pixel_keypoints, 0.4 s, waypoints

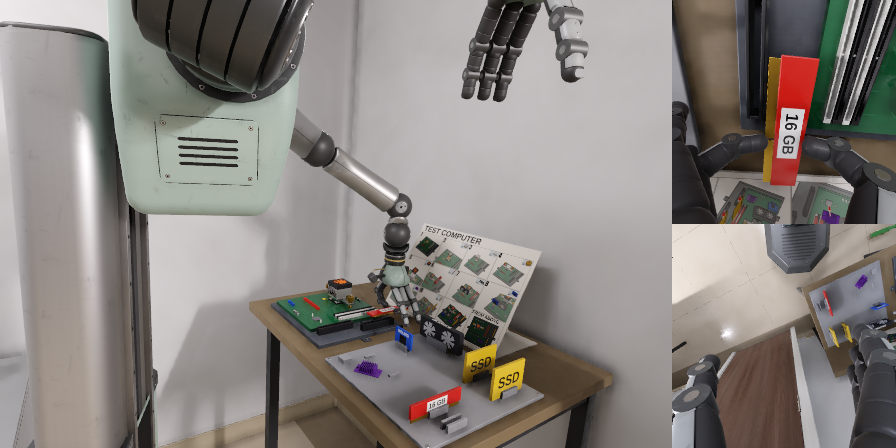R 207 -163 447, -5 98 17, -20 -18 96, 126, tips 0 -75 145, 23 74 147, 0 74 147, -23 74 147. L 161 256 1181, -5 98 19, -54 -19 82, 30, tips 0 25 129, 23 -92 137, 0 -22 130, -23 -93 137. Base. Camera 482, 5 -98 -18

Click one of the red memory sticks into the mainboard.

R698122500 L519575435513632434521640438t500499499i500499500m500502499r500500500
